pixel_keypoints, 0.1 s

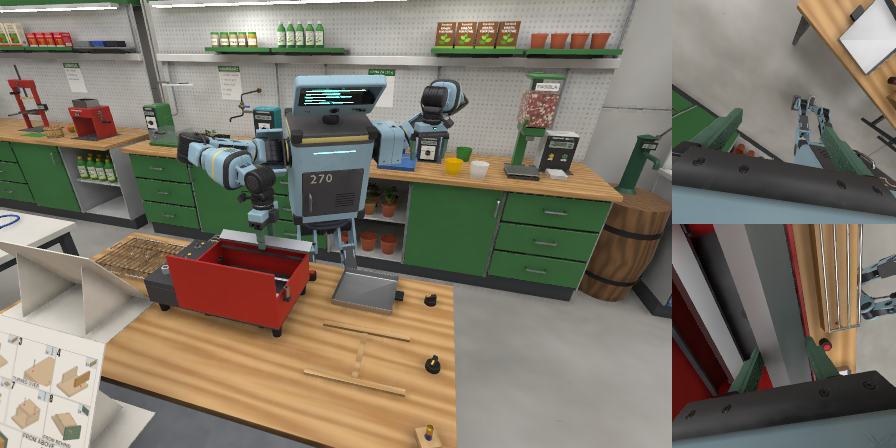R -224 54 1098, 0 89 46, 28 -44 85, 56. L 341 -254 1268, 0 89 46, -97 10 -21, 110. Base. Camera 1615, 0 -89 -46

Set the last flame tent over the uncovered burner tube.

R427473499426530505434516495 L594348500 B467475501
